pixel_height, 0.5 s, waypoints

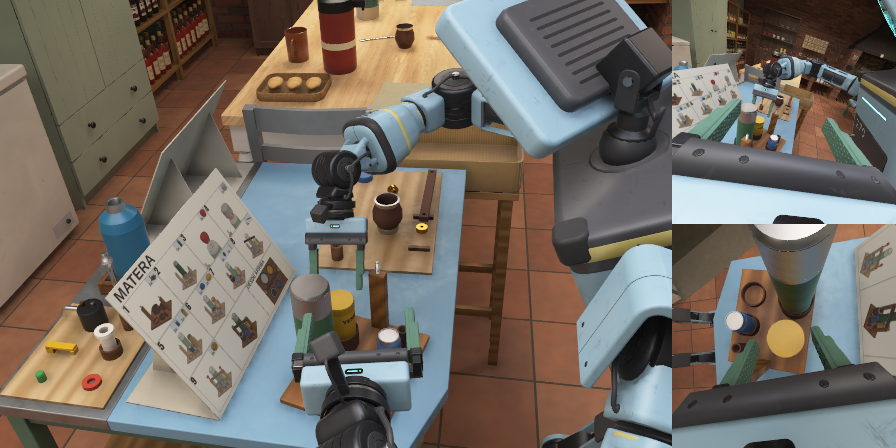R -55 753 901, -6 86 -51, -99 -1 10, 70. L -13 525 553, 5 7 100, 100 -5 -4, 110. Base. Camera 909, -4 57 82, 100 8 0

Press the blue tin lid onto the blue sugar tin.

R341212211500554500500 L358321384
